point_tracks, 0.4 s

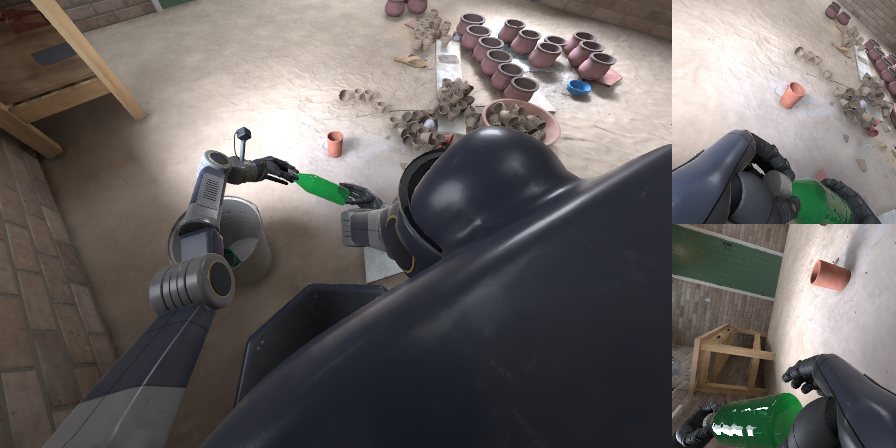R 32 -107 793, -95 -9 -31, -18 -64 74, 87, tips 15 -4 125, 21 98 126, 4 98 125, -12 98 122, -28 99 105. L -133 -156 713, 86 27 44, 21 60 -77, 18, tips 15 -31 124, 22 -61 125, 3 -65 126, -12 -58 122, -28 -60 110. Camera 864, 0 -49 -87
0: (374.4, 196.8, 0.830)
1: (347.5, 201.3, 0.753)
2: (341.1, 184.9, 0.833)
3: (0.015, -0.004, 0.125)
4: (0.021, 0.098, 0.126)
5: (0.004, 0.098, 0.125)
6: (-0.012, 0.098, 0.122)
7: (-0.028, 0.099, 0.105)
10: (254.9, 159.1, 0.660)
11: (293.6, 176.5, 0.698)
12: (292.8, 171.4, 0.727)
13: (0.015, -0.031, 0.124)
14: (0.022, -0.061, 0.125)
15: (0.003, -0.065, 0.126)
16: (-0.012, -0.058, 0.122)
17: (-0.028, -0.060, 0.110)

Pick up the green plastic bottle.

0: (374.5, 198.0, 0.825)
1: (346.8, 201.5, 0.752)
2: (341.3, 186.1, 0.828)
3: (0.015, -0.001, 0.125)
4: (0.021, 0.095, 0.126)
5: (0.004, 0.094, 0.125)
6: (-0.012, 0.095, 0.122)
7: (-0.028, 0.097, 0.106)
10: (254.9, 159.0, 0.660)
11: (293.4, 175.3, 0.704)
12: (292.9, 172.3, 0.721)
13: (0.018, -0.058, 0.114)
14: (0.020, -0.046, 0.120)
15: (0.004, -0.052, 0.120)
17: (-0.028, -0.061, 0.110)
